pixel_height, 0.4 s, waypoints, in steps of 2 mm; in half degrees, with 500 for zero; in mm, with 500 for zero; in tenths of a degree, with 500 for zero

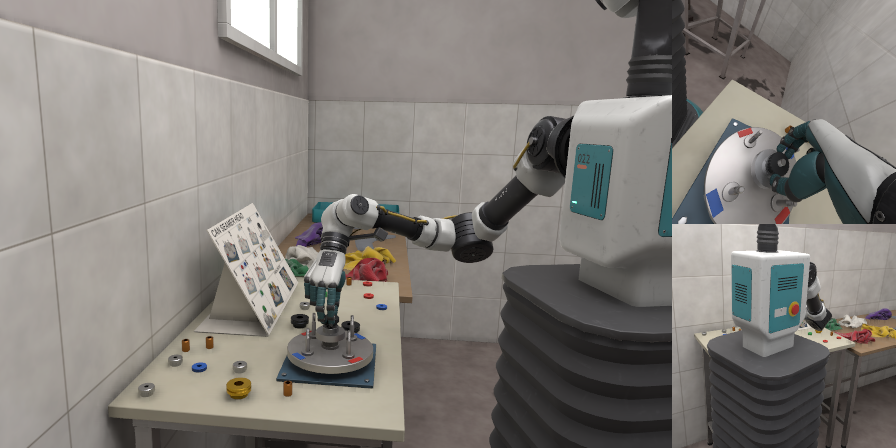R -2 415 1051, 0 100 0, -30 0 -95, 31, tips 15 24 124, 24 71 126, 6 70 126, -10 40 66, -22 39 59. Base. Camera 1379, 0 20 98, 100 -2 0

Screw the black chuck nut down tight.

R330316479500503500483t501509498i499495499m500494498r500500497l501501498 B500500500
